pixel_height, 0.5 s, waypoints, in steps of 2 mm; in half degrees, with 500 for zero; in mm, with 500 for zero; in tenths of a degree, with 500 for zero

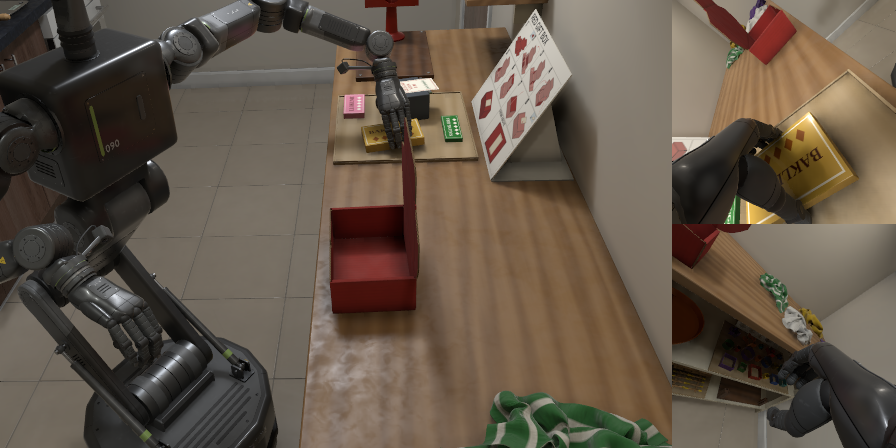R -358 789 779, 17 95 -26, 90 -25 -36, 39, tips 15 20 125, 21 74 125, 4 74 125, -13 74 122, -28 76 109. L 95 856 1585, 14 99 -1, -9 2 100, 96, tips 15 10 124, 21 -107 124, 4 -103 126, -13 -103 122, -27 -97 106. Base. Camera 1746, -3 58 81, 100 5 0

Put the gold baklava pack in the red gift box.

R139350478500500500499t500500500i500500500m500500501r500500500l500500500 L389101493500497500489t500466504i500519505m500509501r500504501l499499499 B500500500
